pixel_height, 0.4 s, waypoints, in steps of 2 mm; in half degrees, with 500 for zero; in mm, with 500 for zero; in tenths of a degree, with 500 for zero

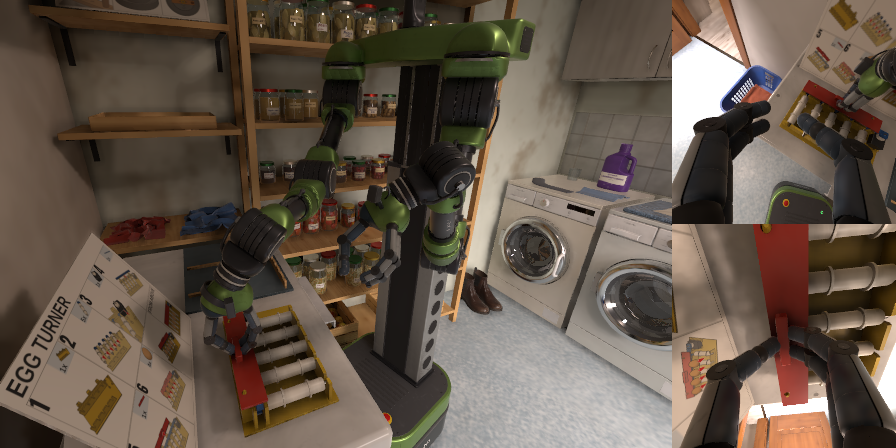R -184 459 494, 5 100 3, 91 -5 41, 6, tips 0 -12 144, 12 11 146, -12 11 146. L 42 277 475, -43 71 -55, -79 0 61, 29, tips 0 24 146, 12 -23 146, -12 -23 147. Base. Camera 1388, 1 37 93, 100 -2 0

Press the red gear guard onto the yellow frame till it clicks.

R237351456500500500494t500523488i500478489m500480490 L356271555500500500501t500500500i500500500m500501500 B500500500
